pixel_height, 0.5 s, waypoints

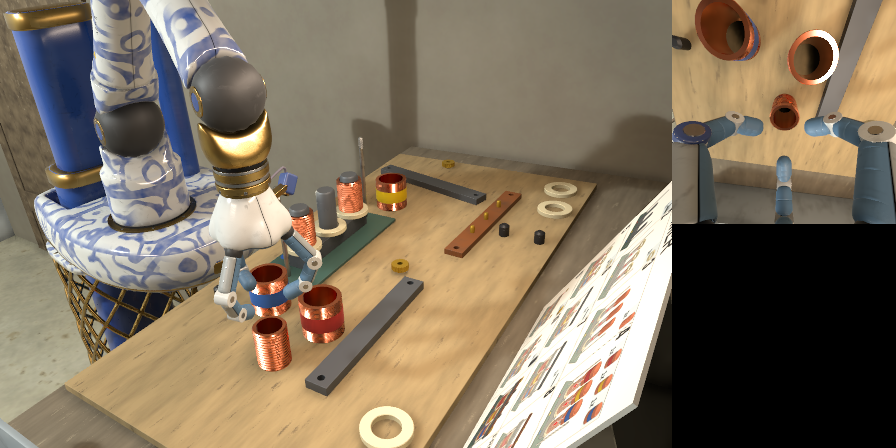R -121 390 570, -1 100 1, 58 1 -81, 50, tips 0 -33 134, 28 16 133, -29 17 133. Base. Camera 498, -4 46 89, 100 9 0

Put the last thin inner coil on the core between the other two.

R264307097499500500501i500500500m500500500 B500500500
